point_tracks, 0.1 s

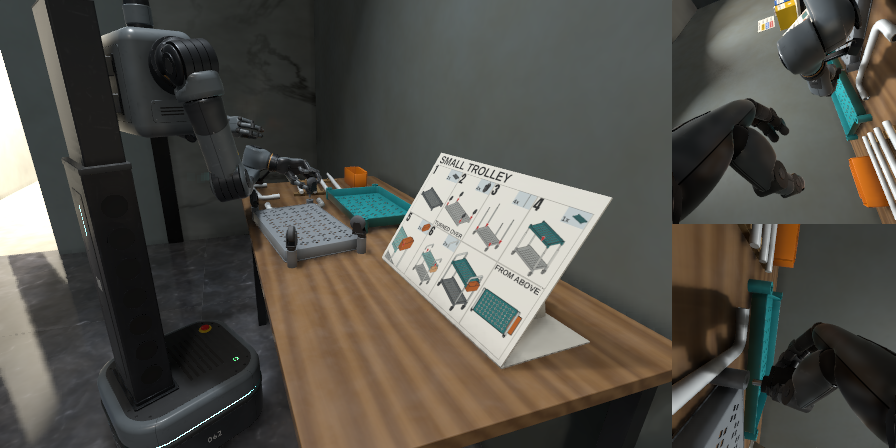R -90 -137 1289, 66 67 -35, 71 -39 59, 24, tips 17 28 123, 25 62 125, 6 75 124, -14 43 56. L -311 -348 1429, 86 15 49, -49 -2 87, 61, tips 17 -8 123, 27 -85 125, 6 -86 125, -13 -40 66. Base. Camera 413, 0 -94 -35
0: (288.6, 163.2, 1.331)
1: (304.7, 186.2, 1.276)
2: (314.1, 182.1, 1.302)
3: (0.017, 0.028, 0.123)
4: (0.025, 0.062, 0.125)
5: (0.006, 0.075, 0.124)
6: (-0.014, 0.043, 0.056)
10: (224.3, 125.0, 1.370)
11: (252.2, 135.7, 1.464)
12: (258.5, 131.7, 1.393)
13: (0.017, -0.008, 0.123)
14: (0.027, -0.085, 0.125)
15: (0.006, -0.086, 0.125)
16: (-0.013, -0.040, 0.066)
base: (0.000, 0.000, 0.000)

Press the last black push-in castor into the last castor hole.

0: (288.7, 164.8, 1.334)
1: (306.3, 187.3, 1.285)
2: (312.4, 184.6, 1.302)
3: (0.021, 0.052, 0.115)
4: (0.024, 0.045, 0.119)
5: (0.006, 0.065, 0.122)
10: (224.3, 125.0, 1.370)
11: (252.2, 135.8, 1.464)
12: (258.5, 131.7, 1.393)
